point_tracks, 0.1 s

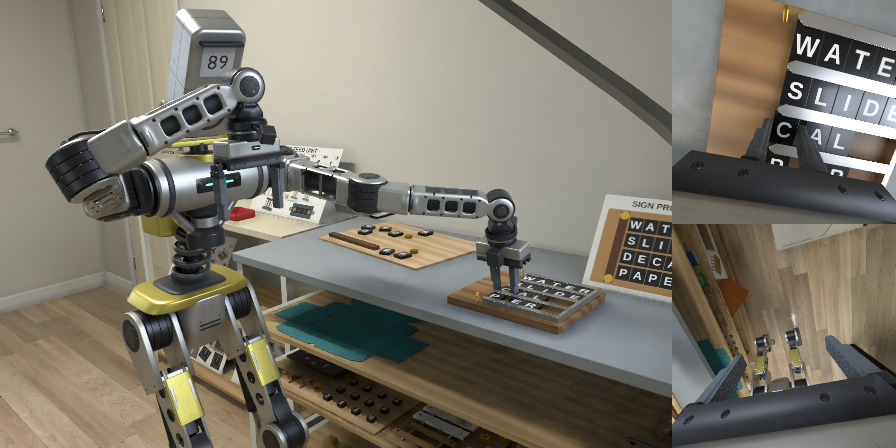R -149 -30 1022, 4 97 24, -70 20 -69, 110. L 395 149 1341, 18 91 38, 70 15 -69, 33. Base. Camera 519, -4 -97 -24
0: (245.7, 138.2, 0.993)
1: (278.9, 200.0, 1.066)
2: (220.2, 213.1, 0.977)
10: (500.9, 240.7, 1.296)
11: (515.3, 289.5, 1.323)
12: (494.6, 284.4, 1.360)
base: (0.000, 0.000, 0.000)

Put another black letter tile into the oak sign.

0: (245.9, 138.3, 0.992)
1: (279.0, 200.1, 1.066)
2: (220.3, 213.2, 0.977)
10: (501.6, 241.3, 1.295)
11: (514.4, 289.7, 1.324)
12: (496.8, 285.4, 1.356)
